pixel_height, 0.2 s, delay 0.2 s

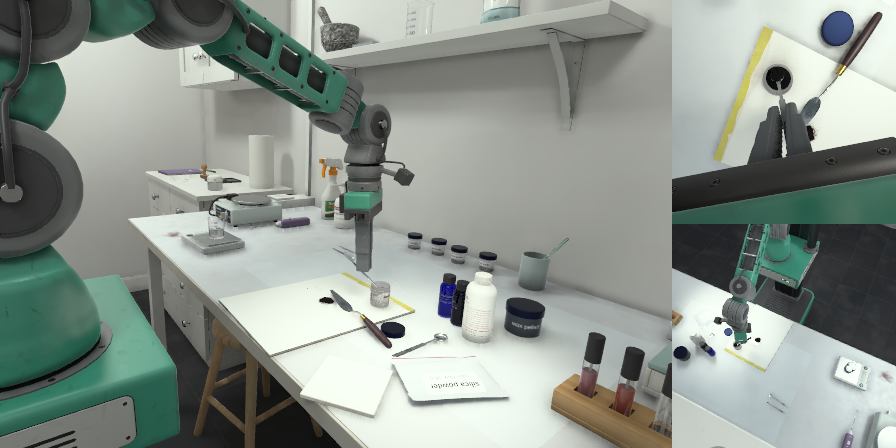R 64 263 754, 5 100 -3, -31 -1 -95, 8. Camera 348, 1 24 97, 100 -4 0

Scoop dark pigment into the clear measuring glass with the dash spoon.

R355260089491500472493
